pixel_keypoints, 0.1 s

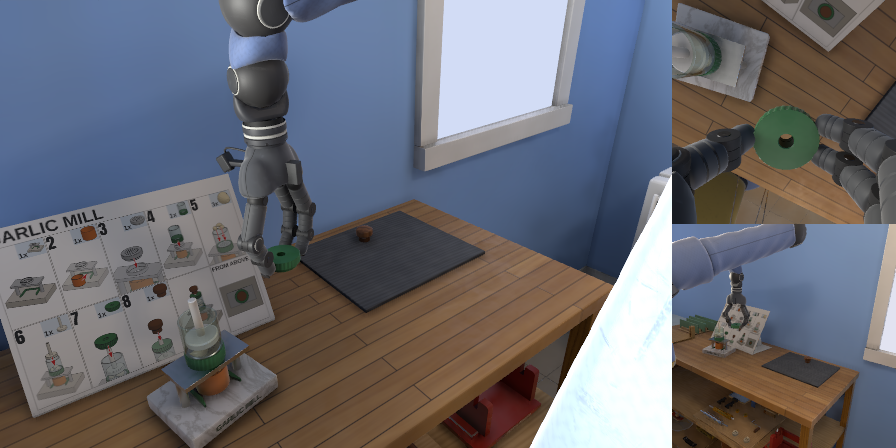R -87 44 726, 5 89 45, 45 -43 78, 50, tips 0 -36 177, 15 37 178, -15 35 178. Base. Camera 583, -5 -89 -45

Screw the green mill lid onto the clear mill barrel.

R401444432401572443423545431t500512497i500491498m500490498 B500500500
